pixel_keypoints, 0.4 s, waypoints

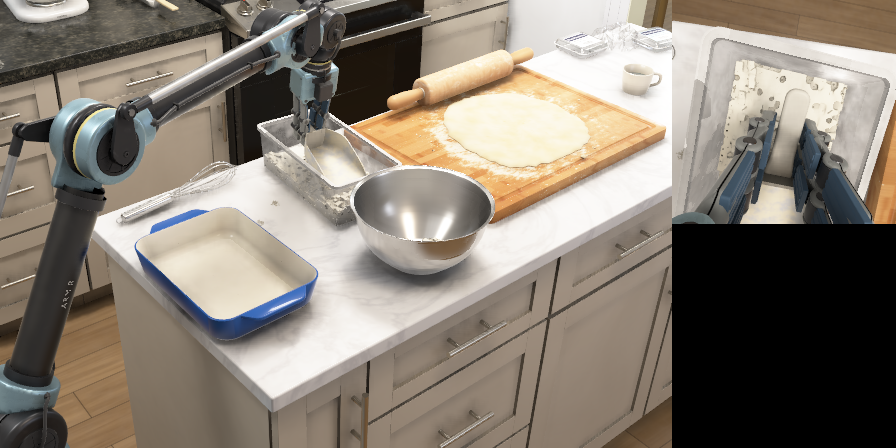R -57 -194 1952, -10 75 66, 84 -29 46, 23. Camera 1005, 1 -84 -55

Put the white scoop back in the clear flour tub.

R475312514459390510485378514
